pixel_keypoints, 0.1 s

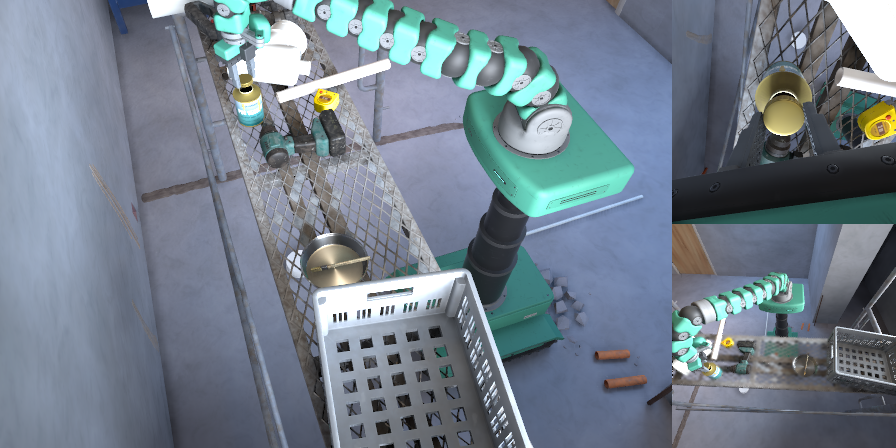R -237 -377 1412, 2 59 81, 66 -62 43, 42. Camera 1055, -2 -59 -81

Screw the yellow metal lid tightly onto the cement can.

R401228507401295508415280505
